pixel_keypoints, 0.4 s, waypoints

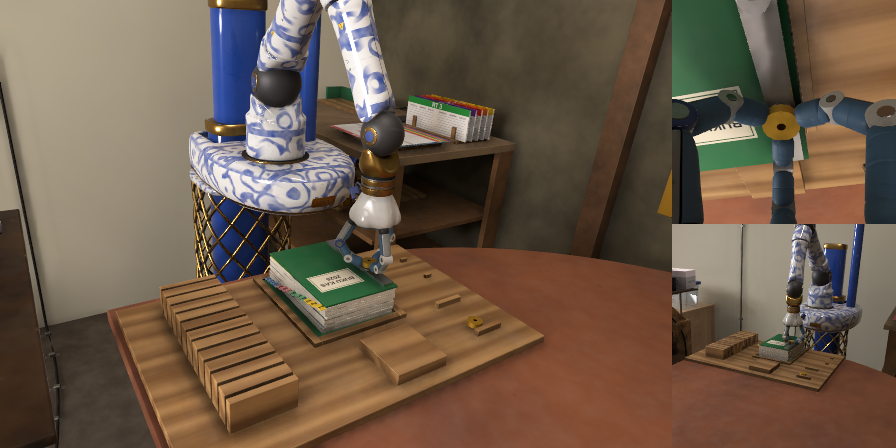R 64 80 937, -5 92 39, 99 11 -11, 22, tips 0 -21 132, 16 8 132, -16 8 132. Base. Camera 524, 6 -92 -39

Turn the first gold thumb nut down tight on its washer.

R538473500529557509537567491t500506497i492496494m507496495 B499500500
